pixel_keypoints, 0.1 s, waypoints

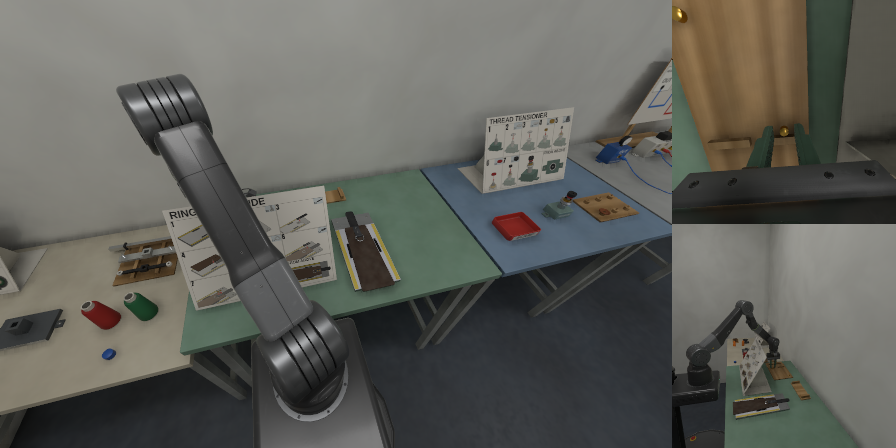R -356 13 922, 0 68 73, 27 70 -65, 26. Base. Head -14 47. Camera 721, 0 -68 -73

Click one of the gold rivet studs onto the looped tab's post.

R391471511401501510402515511 B500500500 E496497
